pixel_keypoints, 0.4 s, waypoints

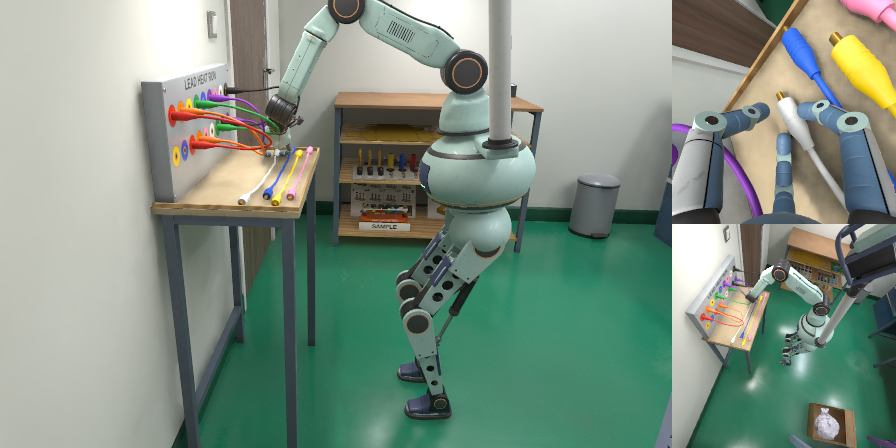R -209 -254 1757, -18 34 92, 14 94 -32, 35, tips 0 -26 146, 22 12 146, -22 13 146. Base. Camera 1245, 1 -93 -36

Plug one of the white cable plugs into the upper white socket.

R441365502438383501439400503t500502500i498500500m502499500 B500500500
